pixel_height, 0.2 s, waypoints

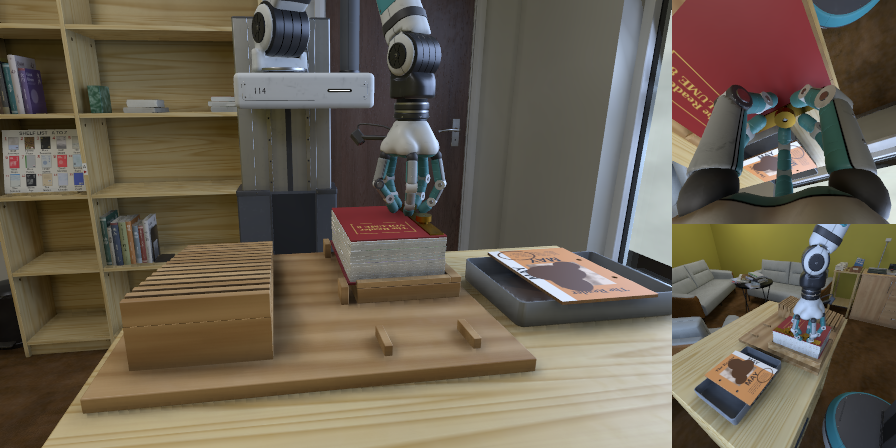R 129 174 771, -1 100 0, 97 1 24, 37, tips 0 -26 147, 25 -9 146, 17 21 146, -15 22 147, -30 -11 146. Base. Camera 303, 0 26 96, 100 1 0

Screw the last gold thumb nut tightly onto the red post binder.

R411192152500511500499t500500500i500501500m498501501r500500500l504500502 B500500500
